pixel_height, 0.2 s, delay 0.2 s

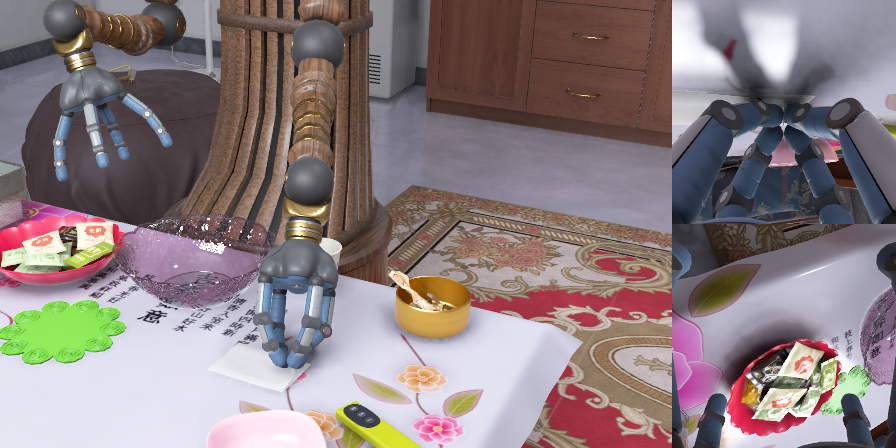R -440 630 1725, 31 91 -25, 5 -28 -96, 195, tips 0 -110 179, 109 0 179, 0 109 179, -109 0 179. L -63 756 1189, -9 76 -64, 84 40 36, 9, tips 0 13 178, 13 -1 178, 0 -15 179, -14 0 179. Camera 778, 0 41 91, 100 -1 0

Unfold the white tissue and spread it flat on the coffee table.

R113155148500500500500 L289352028500500500491t500496498i496501498m500506497r506500497
